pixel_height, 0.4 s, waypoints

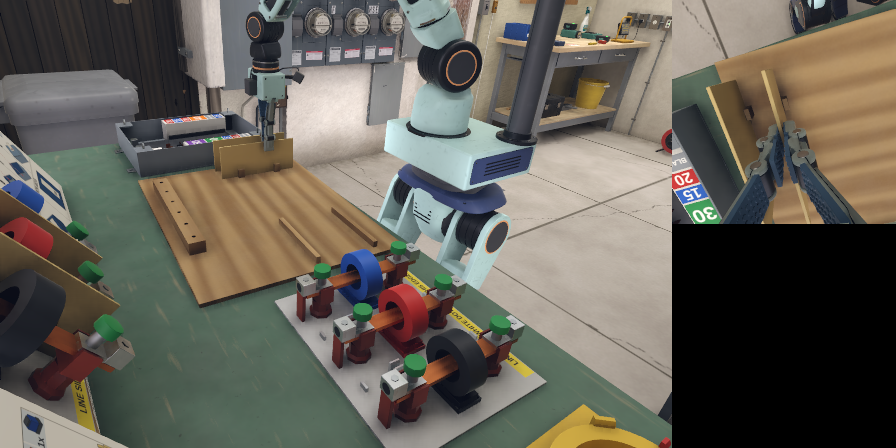R -158 401 1143, 0 100 0, 50 0 -86, 3. Base. Camera 491, 3 48 87, 100 -5 0

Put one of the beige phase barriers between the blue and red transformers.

R267126135500500500497 B500500500
